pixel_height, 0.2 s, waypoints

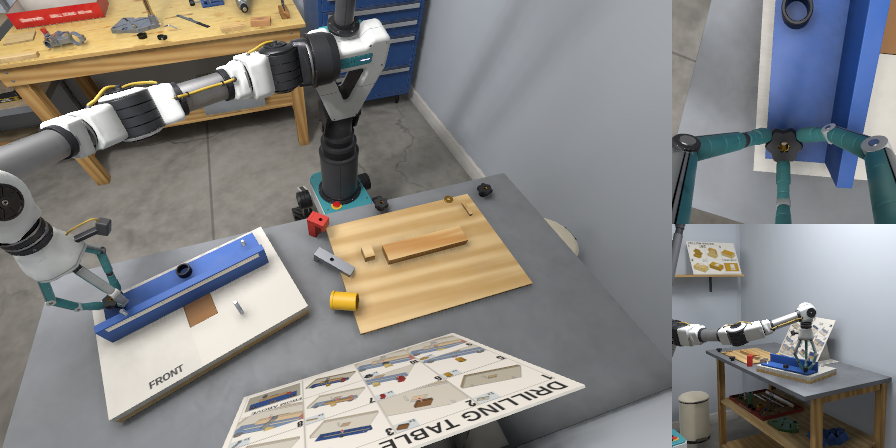R -453 578 265, 0 100 0, 12 0 -99, 30, tips 0 -21 199, 18 11 199, -19 10 199. Base. Camera 654, -2 79 61, 100 2 0

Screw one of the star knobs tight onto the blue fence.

R112297076500500500507t500496500i503502500m498501500 B500500500
